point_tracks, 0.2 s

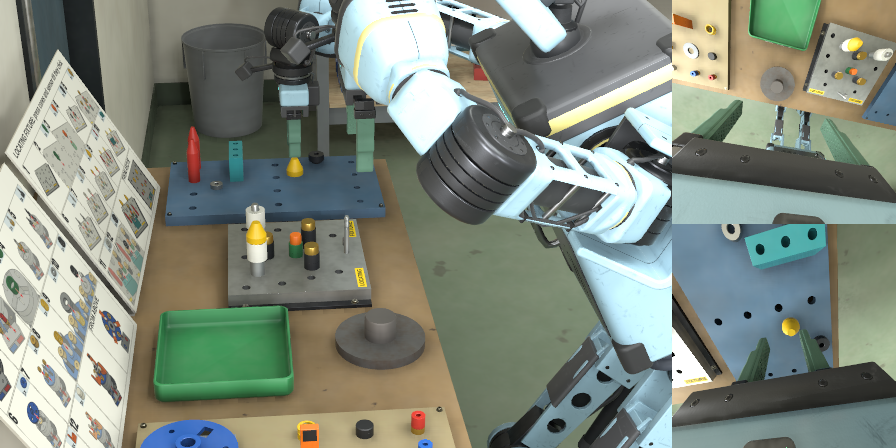R -74 -141 1977, 0 89 46, -9 -46 88, 43. L 30 -104 1436, 0 89 47, -9 -46 88, 110. Base. Camera 855, 0 -89 -46
0: (291.8, 79.0, 1.921)
1: (293.8, 150.5, 1.949)
2: (291.9, 136.4, 2.004)
10: (359.2, 52.1, 1.380)
11: (353.4, 122.2, 1.493)
12: (364.1, 162.7, 1.379)
base: (0.000, 0.000, 0.000)

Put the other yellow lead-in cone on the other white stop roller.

0: (293.1, 82.1, 1.934)
1: (294.7, 153.0, 1.962)
2: (293.0, 138.7, 2.018)
10: (359.1, 52.2, 1.380)
11: (353.3, 122.3, 1.493)
12: (364.0, 162.8, 1.378)
